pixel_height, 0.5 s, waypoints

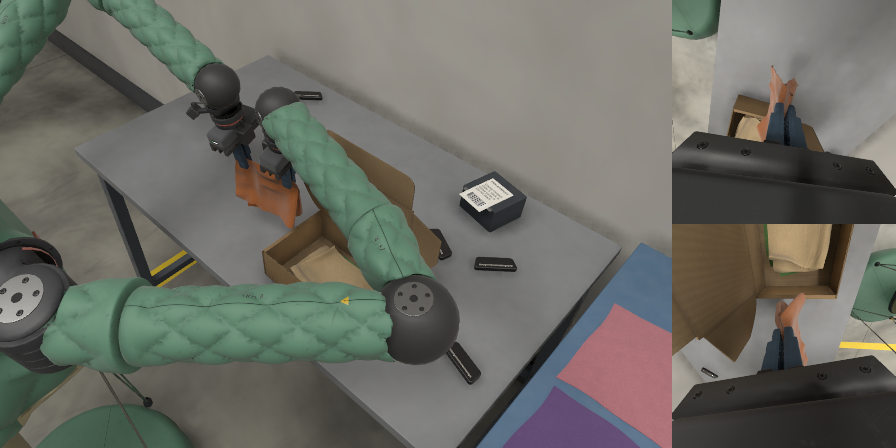R -98 818 927, 3 98 17, -54 16 -83, 4. L -199 818 992, 14 99 9, 54 -16 83, 4. Base. Camera 1052, 0 72 70, 100 -1 0

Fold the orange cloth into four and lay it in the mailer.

R311196232507508494502 L267173233508508494496 B500500500
